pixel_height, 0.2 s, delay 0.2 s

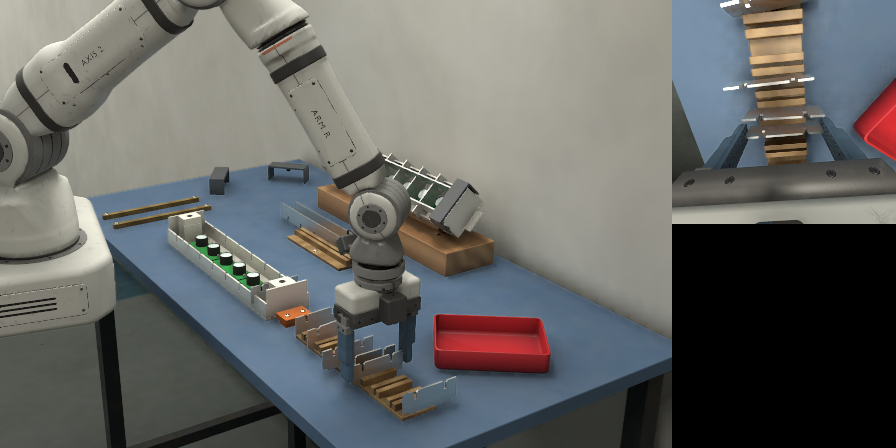R 58 637 1132, 0 100 0, 84 0 54, 86. Base. Camera 670, 0 36 93, 100 0 0

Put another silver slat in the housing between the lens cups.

R376356040500500500489 B500500500
